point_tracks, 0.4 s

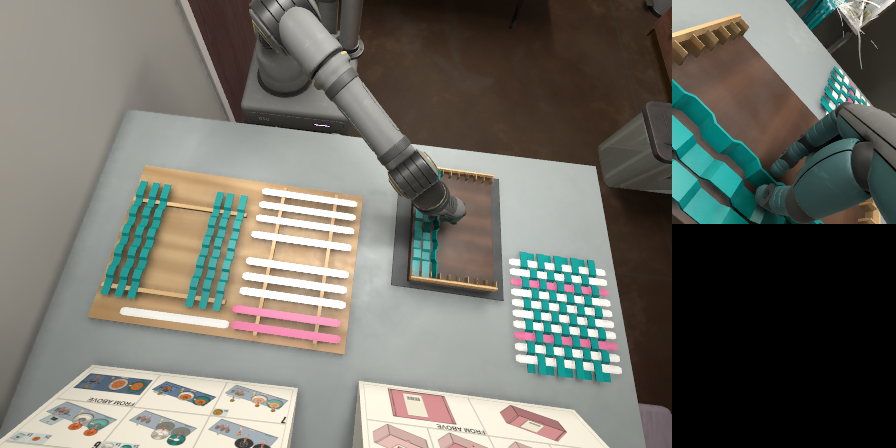R 221 -13 698, -5 33 94, 99 15 0, 3, tips 13 28 104, 13 52 105, 6 37 60. Base. Camera 690, 5 -33 -94
0: (459.7, 194.1, 0.585)
1: (431.6, 216.2, 0.698)
2: (442.2, 217.9, 0.698)
3: (0.013, 0.028, 0.104)
4: (0.013, 0.052, 0.105)
5: (0.006, 0.037, 0.060)
base: (0.000, 0.000, 0.000)

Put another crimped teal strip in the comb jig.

0: (459.3, 194.8, 0.588)
1: (432.1, 216.9, 0.701)
2: (441.1, 218.3, 0.701)
3: (0.012, 0.032, 0.104)
4: (0.013, 0.047, 0.105)
5: (0.006, 0.037, 0.062)
